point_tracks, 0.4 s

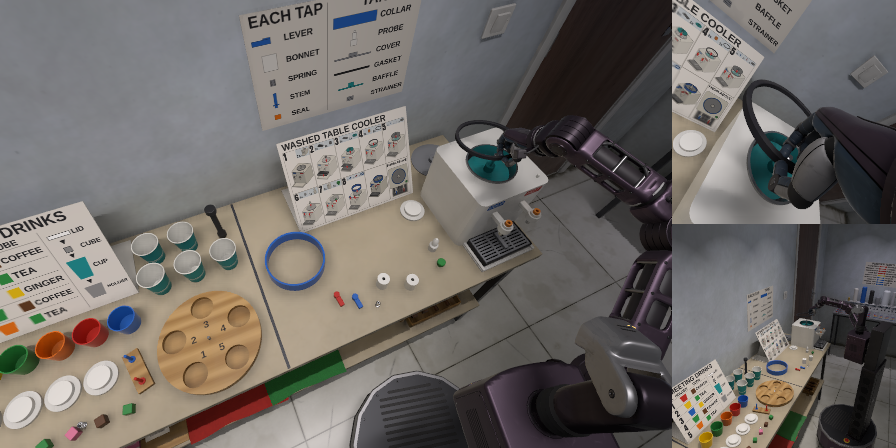R 416 -164 884, -5 50 87, -19 -86 48, 0, tips 14 28 90, 16 44 92, 6 38 53, -8 35 47, -18 35 42. Base. Camera 988, 2 -53 -85
0: (525.2, 122.0, 0.780)
1: (502.3, 160.7, 0.879)
2: (499.0, 154.6, 0.889)
3: (0.014, 0.028, 0.090)
4: (0.016, 0.044, 0.092)
5: (0.006, 0.038, 0.053)
6: (-0.008, 0.035, 0.047)
7: (-0.018, 0.035, 0.042)
base: (0.000, 0.000, 0.000)

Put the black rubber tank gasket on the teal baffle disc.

0: (532.3, 131.9, 0.831)
1: (510.2, 167.7, 0.929)
2: (507.7, 161.8, 0.939)
3: (0.016, 0.037, 0.086)
4: (0.018, 0.036, 0.087)
5: (0.006, 0.037, 0.053)
7: (-0.018, 0.035, 0.043)
